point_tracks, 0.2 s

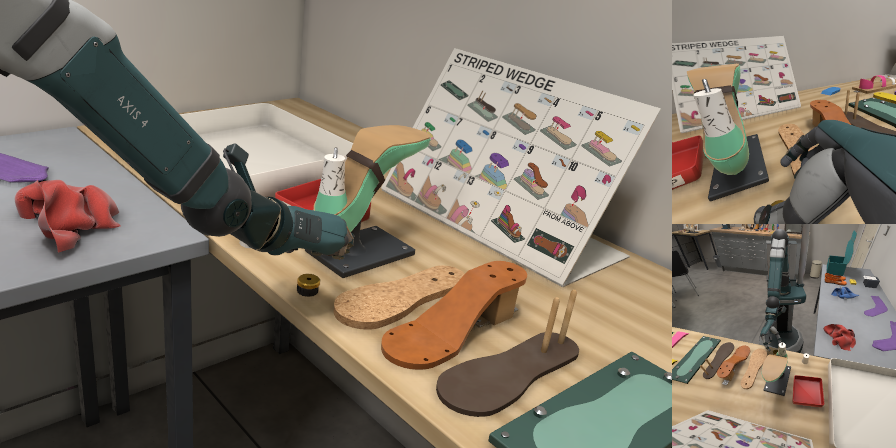R -29 33 965, -6 31 95, 100 7 4, 36, tips 15 11 124, 15 82 126, 6 43 73. Camera 1326, 8 -90 -44
0: (317.4, 219.4, 0.851)
1: (294.0, 245.6, 0.963)
2: (334.7, 248.2, 0.966)
3: (0.015, 0.011, 0.124)
4: (0.015, 0.082, 0.126)
5: (0.006, 0.043, 0.073)

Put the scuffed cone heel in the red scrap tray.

0: (326.6, 181.4, 0.846)
1: (301.7, 210.3, 0.959)
2: (342.8, 213.2, 0.961)
4: (0.016, 0.083, 0.126)
5: (0.006, 0.043, 0.074)
